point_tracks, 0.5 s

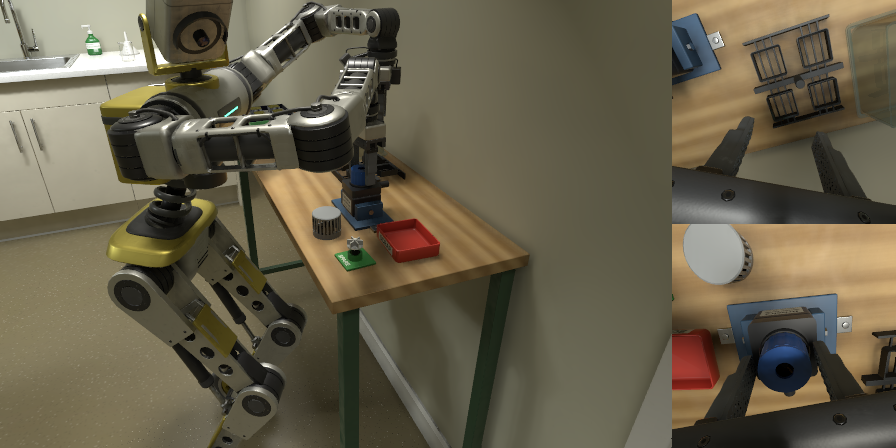R 56 -108 1011, 2 88 48, -46 -41 79, 58. L 109 -266 1152, 2 88 48, 17 -48 86, 60. Base. Camera 483, -2 -88 -48
0: (361.1, 118.0, 0.954)
1: (370.3, 179.2, 0.981)
2: (351.9, 167.1, 1.042)
10: (380.8, 63.3, 1.095)
11: (380.8, 109.8, 1.187)
12: (378.0, 118.9, 1.118)
base: (0.000, 0.000, 0.000)

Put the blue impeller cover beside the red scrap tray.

0: (361.3, 118.0, 0.955)
1: (351.1, 179.1, 0.983)
2: (370.0, 167.2, 1.040)
